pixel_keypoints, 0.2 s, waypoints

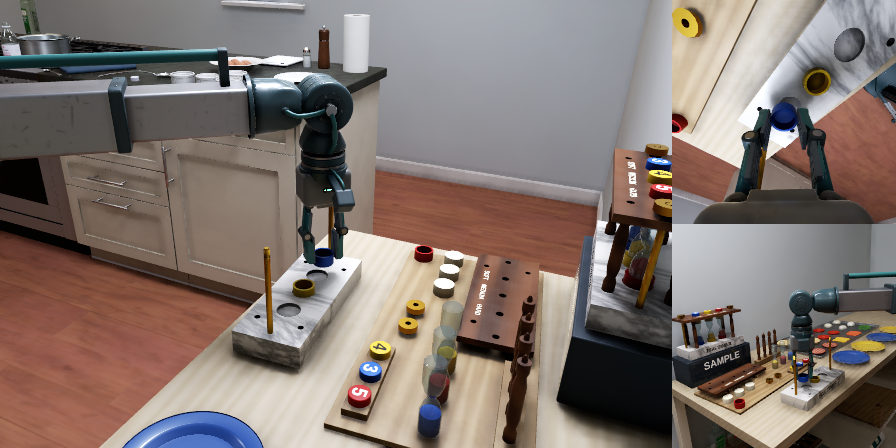R -20 40 859, -1 90 43, -94 14 -32, 32. Base. Camera 488, 1 -90 -43

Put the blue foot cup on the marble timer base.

R480442509494546507467553510
